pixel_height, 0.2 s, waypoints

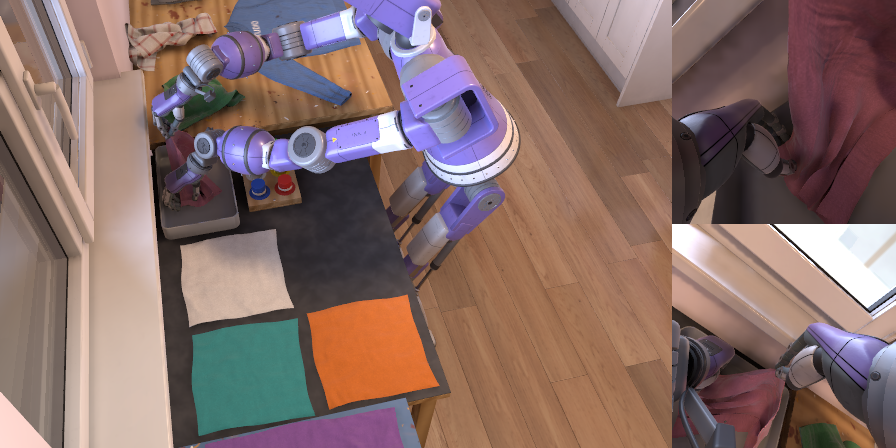R -439 1229 1298, -8 100 -1, -96 -8 -26, 0, tips 19 48 121, 22 59 127, 3 49 123, -13 48 122. L -416 1383 1198, 2 100 1, 96 -2 26, 32, tips 15 -24 124, 21 -70 125, 4 -70 125, -12 -71 121. Base. Camera 1392, 0 78 63, 100 1 0

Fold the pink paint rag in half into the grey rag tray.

R170131163t503533478i496469485m502493495r500501500 L184198009500500500501t500500500i500500500m500500500r500500500
